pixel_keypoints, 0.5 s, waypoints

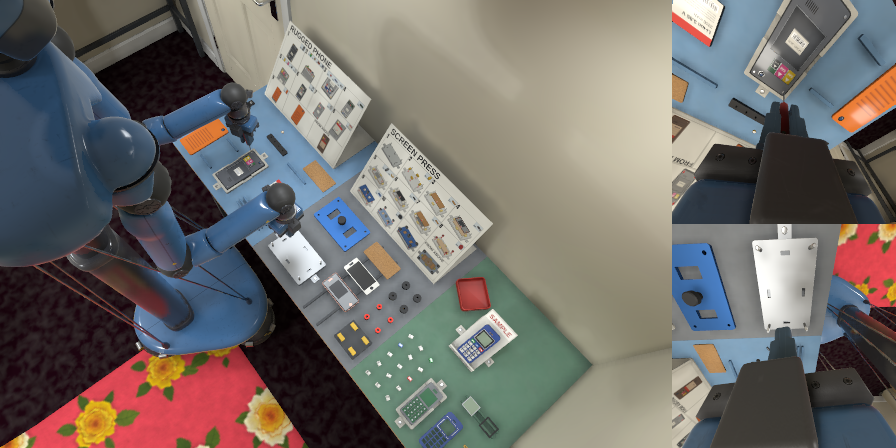R -141 23 1377, 0 41 91, -68 67 -30, 0. L -300 -287 1552, 0 40 92, -91 -39 17, 14. Base. Camera 1407, 0 -40 -92

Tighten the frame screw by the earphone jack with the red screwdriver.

R448485500456505501449514499 L405340500409374497414371503 B500500500
